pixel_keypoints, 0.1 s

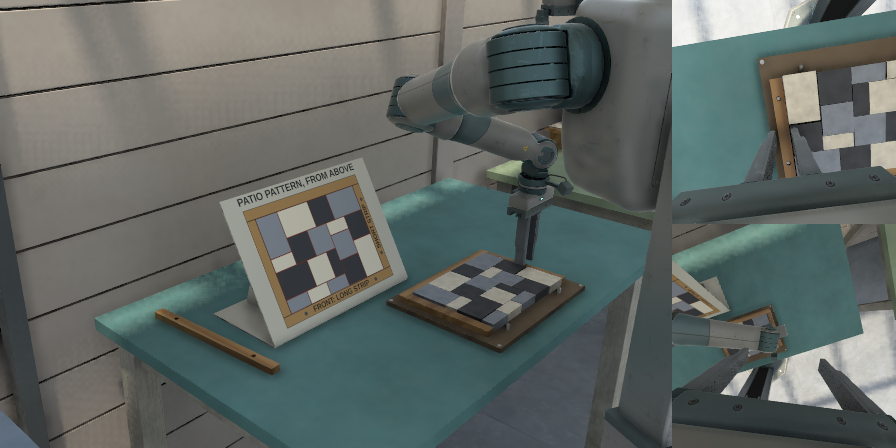R 495 -330 1543, -1 93 37, 94 -12 32, 128. L 444 77 1684, -1 93 38, -68 27 -68, 28. Base. Camera 1628, 1 -93 -38

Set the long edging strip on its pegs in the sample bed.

R734185500698274500754268500 L695470504 B500500500
